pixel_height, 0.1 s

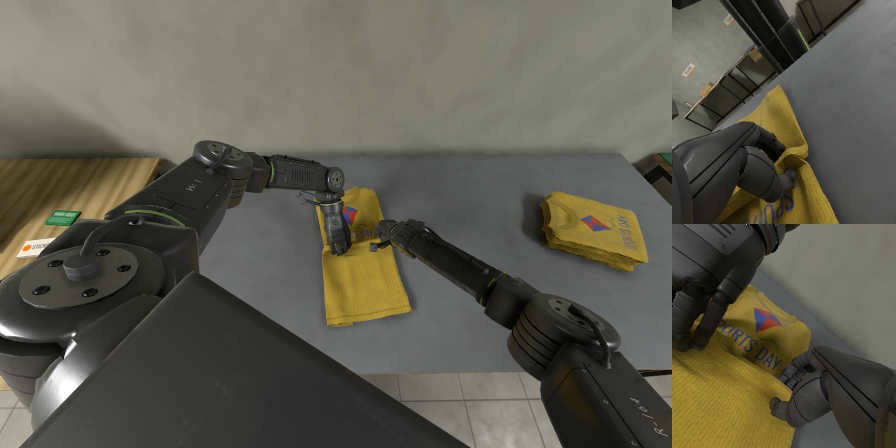R 132 670 402, -8 100 0, -8 -1 100, 19, tips 13 28 102, 17 58 105, 3 62 104, -10 60 102, -23 62 92. L -9 671 388, 0 100 -1, -26 1 97, 13, tips 14 -32 101, 17 -57 104, 3 -59 104, -11 -60 102, -23 -62 92. Base. Head 30 55. Camera 685, 0 82 57, 100 0 0

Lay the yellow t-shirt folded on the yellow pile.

R379242012499500500519t499485503i500508500m500504501r500506500l500506500 L332245012500500500524t499519503i500491501m500493501r500494500l500494500 B500500500
